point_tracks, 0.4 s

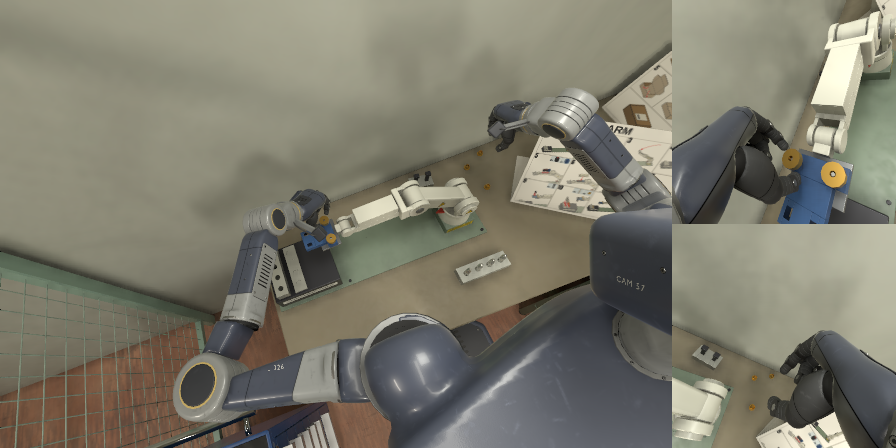R 392 -208 806, 12 39 91, -18 -90 40, 19, tips 14 23 124, 15 71 126, 7 43 74, -9 40 66, -22 39 59. L -37 -14 869, 21 40 89, -42 86 -29, 19, tips 15 -23 124, 15 -71 126, 7 -44 67, -10 -42 59, -22 -41 54. Base. Camera 1065, -13 -39 -91
0: (512.9, 103.0, 0.696)
1: (497.7, 144.6, 0.798)
2: (491.8, 132.1, 0.814)
3: (0.014, 0.023, 0.124)
4: (0.015, 0.071, 0.126)
5: (0.007, 0.043, 0.074)
6: (-0.009, 0.040, 0.066)
7: (-0.022, 0.039, 0.059)
10: (308.2, 196.4, 0.762)
11: (317.8, 224.2, 0.864)
12: (324.1, 211.6, 0.875)
13: (0.015, -0.023, 0.124)
14: (0.015, -0.071, 0.126)
15: (0.007, -0.044, 0.067)
16: (-0.010, -0.042, 0.059)
17: (-0.022, -0.041, 0.054)
base: (0.000, 0.000, 0.000)

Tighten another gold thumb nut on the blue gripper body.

0: (512.9, 102.9, 0.696)
1: (497.7, 144.6, 0.798)
2: (491.8, 132.1, 0.813)
3: (0.015, 0.023, 0.124)
5: (0.006, 0.043, 0.074)
6: (-0.009, 0.040, 0.065)
7: (-0.021, 0.039, 0.059)
10: (313.9, 197.7, 0.758)
11: (319.4, 225.0, 0.862)
12: (325.9, 212.3, 0.874)
13: (0.016, -0.023, 0.124)
15: (0.006, -0.044, 0.073)
16: (-0.010, -0.041, 0.065)
17: (-0.021, -0.039, 0.058)
